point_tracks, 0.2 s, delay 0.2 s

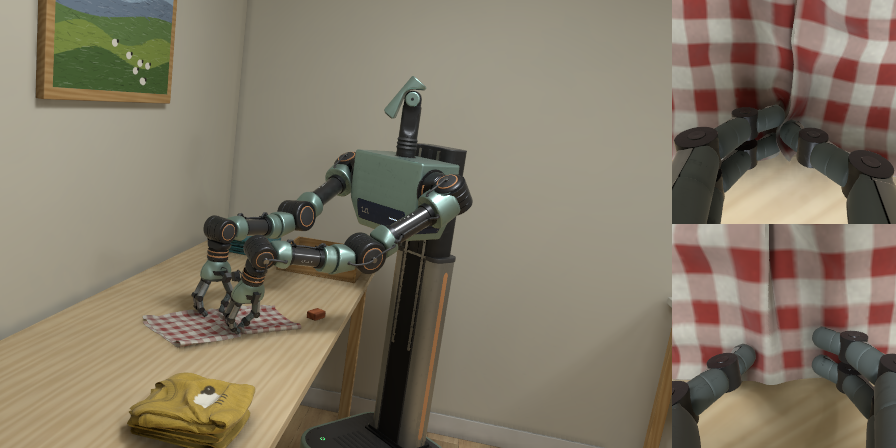R -352 243 1797, -13 97 19, -78 2 -62, 42, tips 0 -30 145, 12 29 147, -12 29 146. L -260 275 1687, -29 87 40, 78 -3 63, 0, tips 0 6 143, 12 -8 145, -12 -8 145. Base. Camera 646, 12 -97 -19
0: (215.5, 267.8, 1.773)
1: (221.3, 306.9, 1.816)
2: (201.8, 309.2, 1.777)
3: (0.000, -0.030, 0.145)
4: (0.012, 0.029, 0.147)
5: (-0.012, 0.029, 0.146)
10: (248.5, 288.6, 1.638)
11: (241.1, 325.0, 1.693)
12: (234.6, 326.0, 1.680)
13: (0.000, 0.006, 0.143)
14: (0.012, -0.008, 0.145)
15: (-0.012, -0.008, 0.145)
base: (0.000, 0.000, 0.000)

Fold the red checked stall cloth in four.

0: (215.3, 269.4, 1.774)
1: (218.2, 308.8, 1.811)
2: (205.0, 310.5, 1.785)
3: (0.000, -0.018, 0.142)
4: (0.012, 0.020, 0.144)
5: (-0.012, 0.020, 0.144)
10: (248.2, 289.6, 1.638)
11: (241.0, 325.9, 1.693)
12: (234.4, 326.9, 1.681)
13: (0.000, -0.012, 0.132)
14: (0.012, 0.008, 0.138)
15: (-0.012, 0.009, 0.137)
base: (0.000, 0.000, 0.001)
